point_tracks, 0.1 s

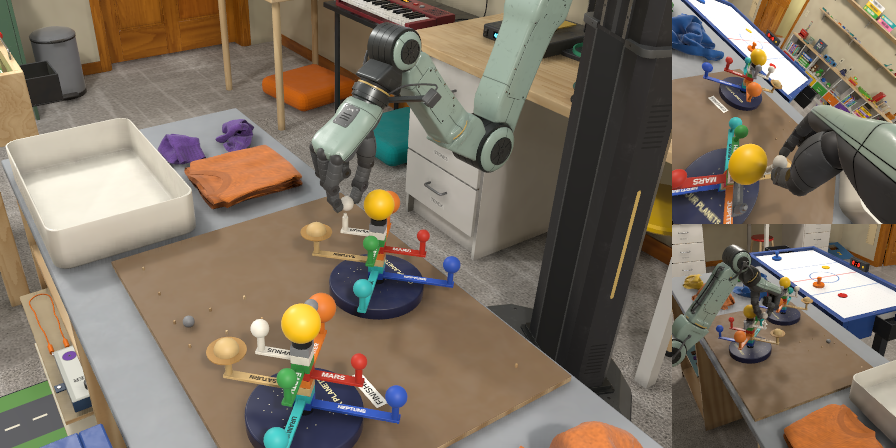R 18 -43 1184, 0 85 53, -74 36 -57, 9, tips 20 38 148, 21 77 150, 8 54 75, -14 51 67. Base. Camera 1543, 0 -85 -53
0: (346.0, 132.3, 1.120)
1: (351.8, 194.5, 1.192)
2: (339.3, 200.2, 1.175)
3: (0.020, 0.038, 0.148)
4: (0.021, 0.077, 0.150)
5: (0.008, 0.054, 0.075)
6: (-0.014, 0.051, 0.067)
base: (0.000, 0.000, 0.000)

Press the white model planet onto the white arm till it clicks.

0: (345.8, 132.4, 1.120)
1: (349.9, 195.4, 1.189)
2: (341.2, 199.4, 1.178)
3: (0.021, 0.045, 0.146)
4: (0.022, 0.069, 0.148)
5: (0.008, 0.054, 0.076)
6: (-0.013, 0.051, 0.068)
